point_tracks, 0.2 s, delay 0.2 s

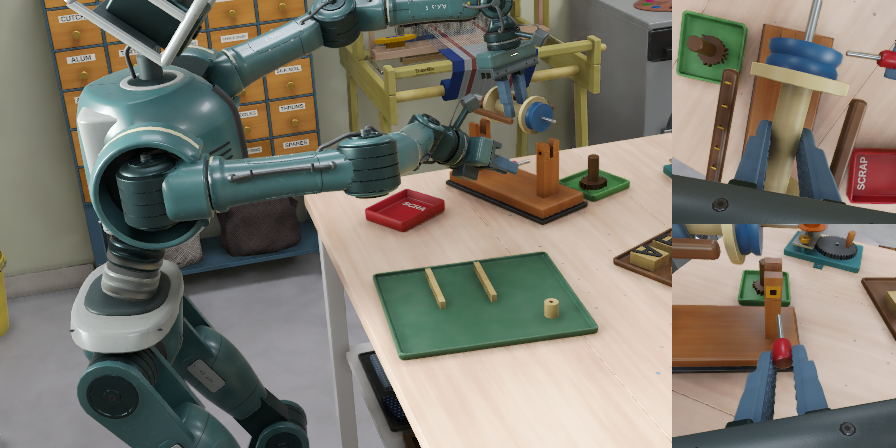R 310 -103 1886, 79 23 57, 58 3 -81, 16. L 345 -220 1985, 23 93 28, -83 33 -44, 23. Base. Camera 854, -8 -90 -42
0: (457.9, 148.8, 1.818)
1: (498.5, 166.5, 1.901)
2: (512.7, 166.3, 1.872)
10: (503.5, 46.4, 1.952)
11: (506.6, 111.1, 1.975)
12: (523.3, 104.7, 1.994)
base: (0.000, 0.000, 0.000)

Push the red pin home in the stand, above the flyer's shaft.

0: (459.8, 148.2, 1.835)
1: (504.6, 161.0, 1.911)
2: (514.6, 161.7, 1.889)
10: (504.1, 48.0, 1.953)
11: (508.6, 111.2, 1.985)
12: (519.9, 106.5, 1.999)
